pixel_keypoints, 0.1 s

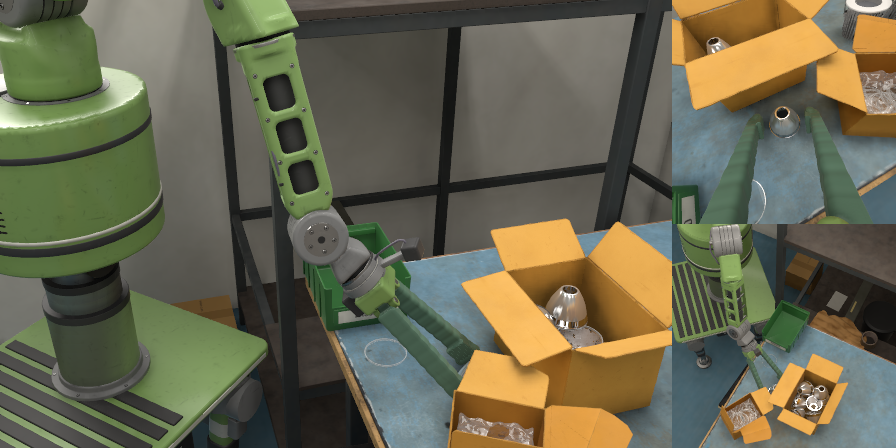R 194 222 1037, 69 66 30, -8 48 -87, 81. Camera 729, -1 -88 -48

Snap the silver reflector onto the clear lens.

R584648502634693498639754506
